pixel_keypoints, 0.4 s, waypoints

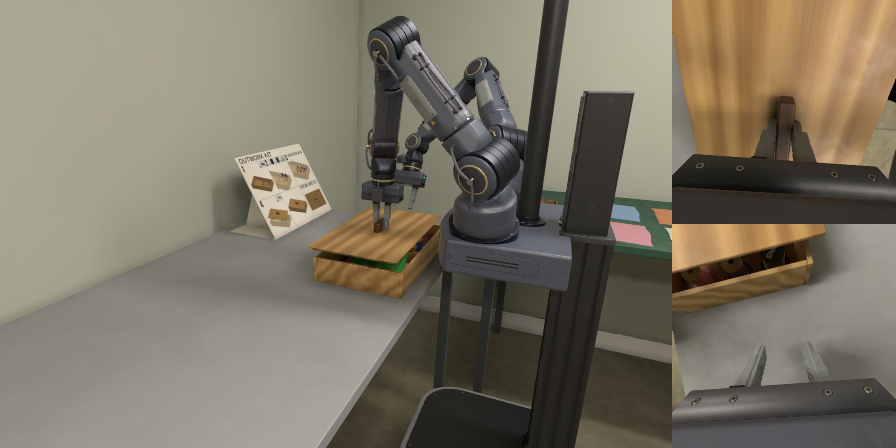R 241 -70 1637, -23 97 -5, -83 -17 54, 46. L 131 1 1316, 0 95 30, 90 13 -42, 18. Base. Camera 510, 1 -95 -30

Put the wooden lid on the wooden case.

R573421500 L551442505553502508546502502 B500500500
